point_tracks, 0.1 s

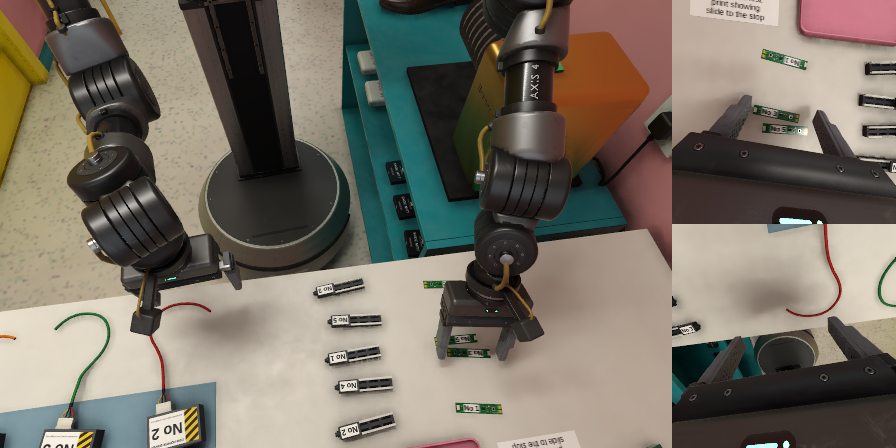R -209 98 596, 0 48 88, -98 19 -11, 110. L 210 195 617, -2 85 53, -100 -2 0, 82. Camera 671, 0 -48 -88
0: (165.5, 255.4, 0.491)
1: (238.6, 279.6, 0.603)
2: (150.4, 297.4, 0.589)
10: (487.6, 290.1, 0.553)
11: (437.6, 348.3, 0.617)
12: (503.7, 349.7, 0.617)

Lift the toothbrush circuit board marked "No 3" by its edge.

0: (165.0, 255.8, 0.491)
1: (238.3, 279.9, 0.603)
2: (150.0, 297.7, 0.589)
10: (489.2, 293.6, 0.565)
11: (439.0, 348.7, 0.631)
12: (503.7, 351.1, 0.630)
